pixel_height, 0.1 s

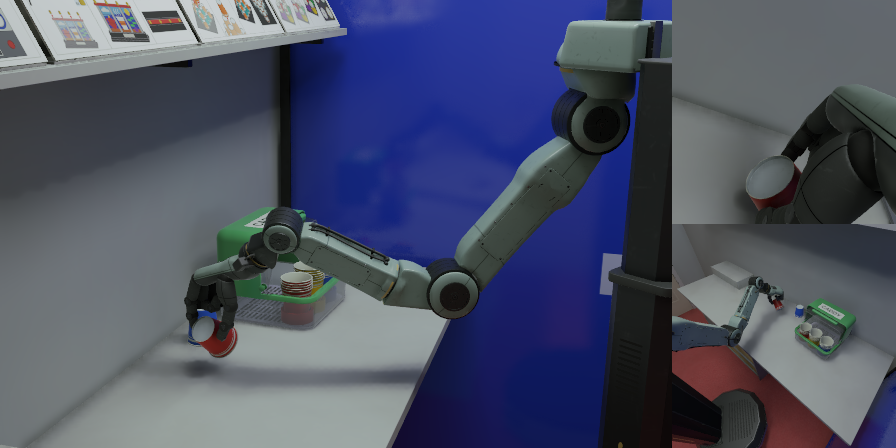R -249 637 1591, -18 98 -4, -83 -12 55, 32, tips 19 20 149, 19 90 150, 8 52 86, -13 49 77. Base. Camera 742, 0 26 97, 100 -1 0

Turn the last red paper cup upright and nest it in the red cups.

R214332094527493481498t500501500i500498500m500500501r500500501 B500500500
